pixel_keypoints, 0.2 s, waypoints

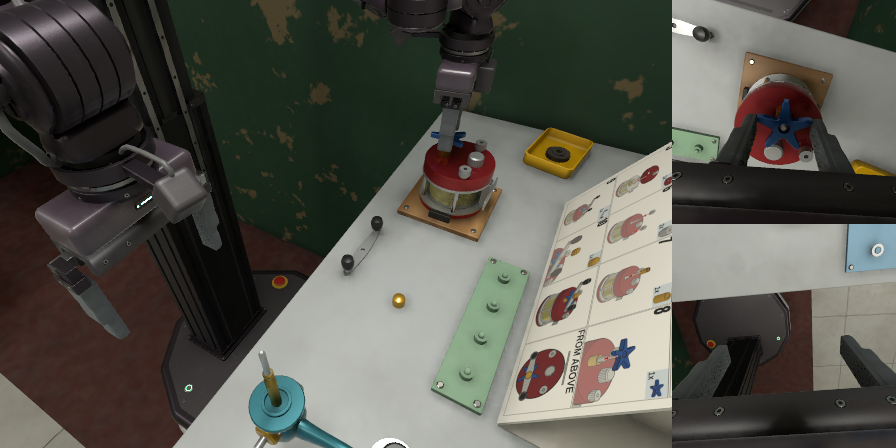R -163 51 400, 3 71 70, -51 61 -60, 110. L 176 -142 644, 4 72 70, 37 -66 66, 53. Base. Camera 489, -3 -71 -70

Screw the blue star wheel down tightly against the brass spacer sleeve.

R281430500 L624251504611349500610382507 B500500500
